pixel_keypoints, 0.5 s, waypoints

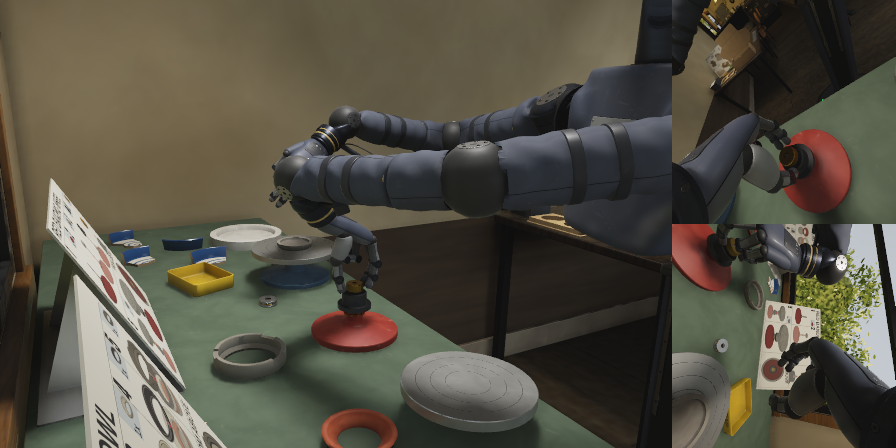R -115 -56 1153, -66 71 24, -16 17 -97, 44, tips 15 17 124, 24 76 125, 6 76 125, -10 41 65, -22 39 59. L 33 104 972, 0 97 26, -84 14 -52, 37, tips 15 -21 124, 24 -72 126, 6 -72 126, -10 -40 66, -21 -39 60. Base. Camera 434, 0 -97 -24

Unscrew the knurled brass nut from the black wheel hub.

R482396500449456497442460502t500500500i500501500m500500500r500500500l500500499 L518487501502587507532583491t500500500m500500500r500500500l500500499 B500500500
